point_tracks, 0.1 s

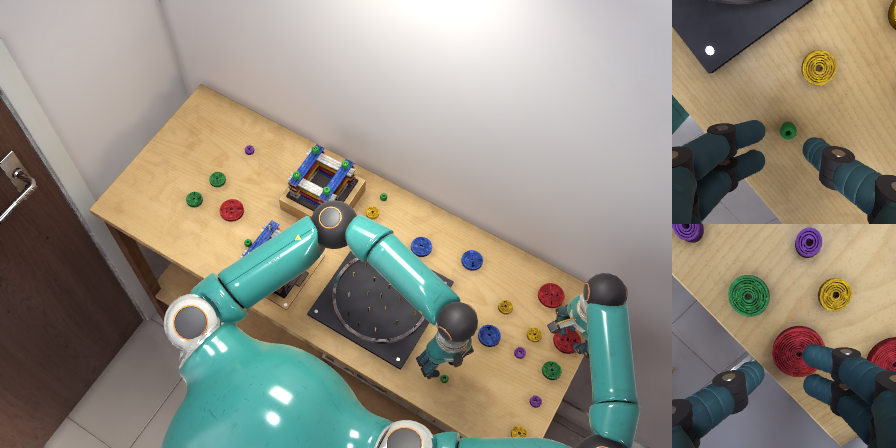R 490 234 1600, 2 47 88, -35 -82 45, 26, tips 0 -22 146, 12 21 146, -12 21 146. L 220 287 1588, 1 48 88, 93 -33 16, 25, tips 0 22 146, 12 -21 147, -12 -21 147. Base. Camera 1612, -2 -48 -88
0: (587.4, 314.9, 1.494)
1: (577.5, 346.0, 1.590)
2: (566.5, 326.2, 1.610)
3: (0.000, -0.022, 0.146)
4: (0.012, 0.021, 0.146)
5: (-0.012, 0.021, 0.146)
10: (449.0, 342.9, 1.482)
11: (452.1, 358.9, 1.592)
12: (432.0, 366.7, 1.584)
13: (0.000, 0.022, 0.146)
14: (0.012, -0.021, 0.147)
15: (-0.012, -0.021, 0.147)
base: (0.000, 0.000, 0.000)

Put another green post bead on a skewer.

0: (586.9, 314.5, 1.494)
1: (577.1, 345.6, 1.589)
2: (566.2, 325.8, 1.610)
10: (449.4, 345.3, 1.488)
11: (453.0, 361.2, 1.597)
12: (432.7, 369.1, 1.590)
